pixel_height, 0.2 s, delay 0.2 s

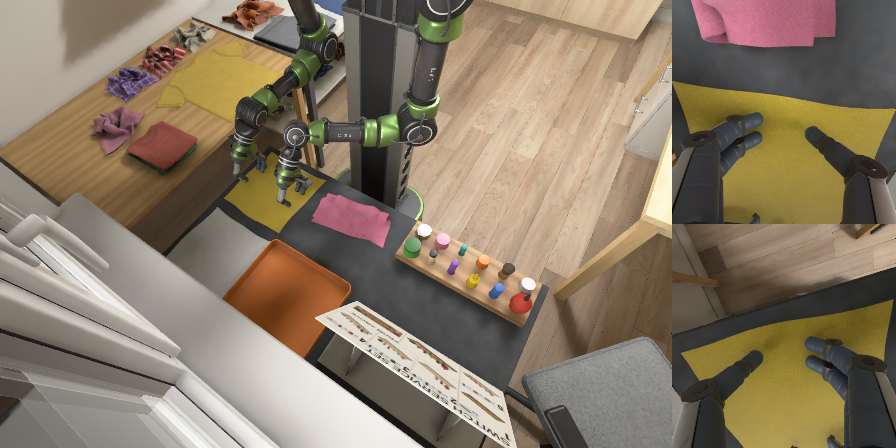R -355 975 810, 0 100 0, 71 0 70, 46, tips 0 -32 146, 12 31 146, -12 31 147. L -204 976 704, 0 100 0, -56 0 -83, 46, tips 0 32 145, 12 -31 147, -12 -31 146. Base. Camera 1000, -6 85 52, 100 7 0

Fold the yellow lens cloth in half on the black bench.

R252173022500500500501t500500500i500500500m500500500 L293196022500500500499t500500500i500500500m500500500 B500500500
